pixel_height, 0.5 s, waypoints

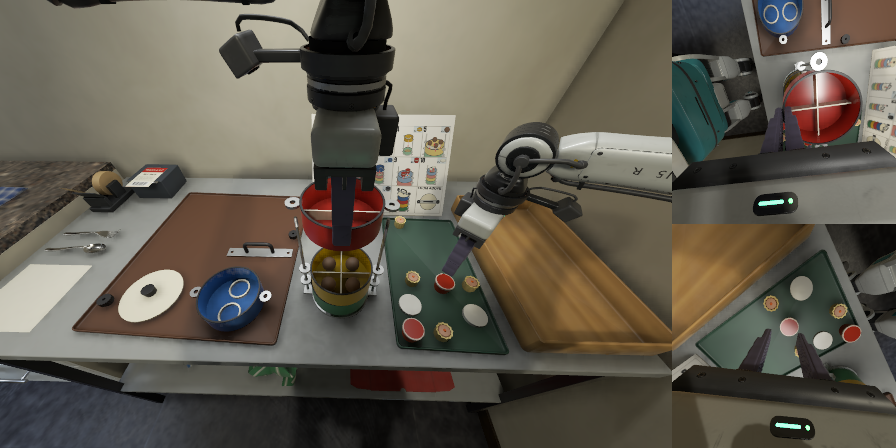R 262 405 289, 0 100 0, -71 0 -70, 47. L 8 225 208, 0 100 0, 3 0 100, 5. Base. Head 0 45. Camera 502, 0 71 71, 100 0 0

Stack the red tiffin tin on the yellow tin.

R454260097 L340239262500500500495 B500500500
